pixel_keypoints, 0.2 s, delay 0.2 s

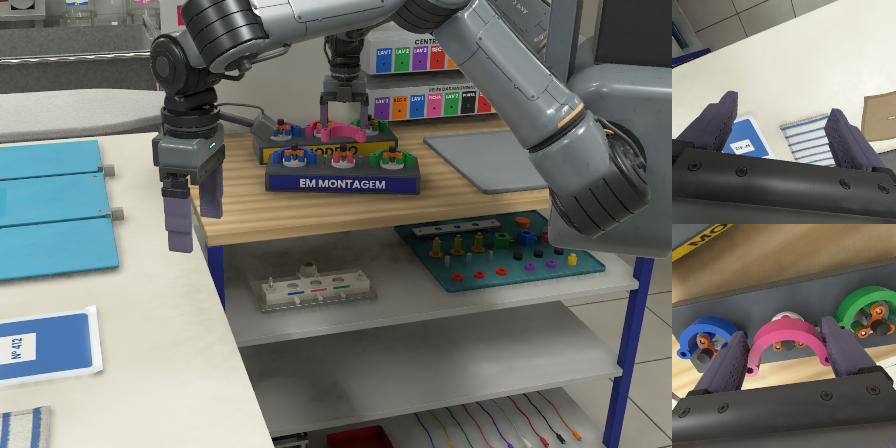R 18 -216 2006, -2 91 42, 100 2 -1, 78. L -175 1 1097, -2 91 42, -23 40 -89, 94. Base. Camera 770, 2 -91 -42

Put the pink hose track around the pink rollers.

R508292503487367503527369503 L356364500 B500500500
